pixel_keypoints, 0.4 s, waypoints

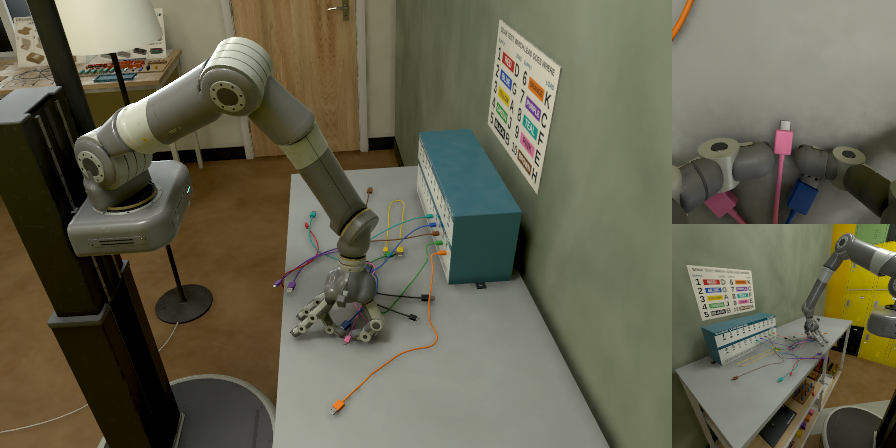R 28 257 1211, -4 94 34, -96 -13 26, 13, tips 0 -19 158, 30 116 164, 0 17 161, -30 125 157. Base. Camera 893, -5 -83 -55

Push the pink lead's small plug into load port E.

R515594504517665505507663503t500505497i500505495m500491495r500495505 B500500500
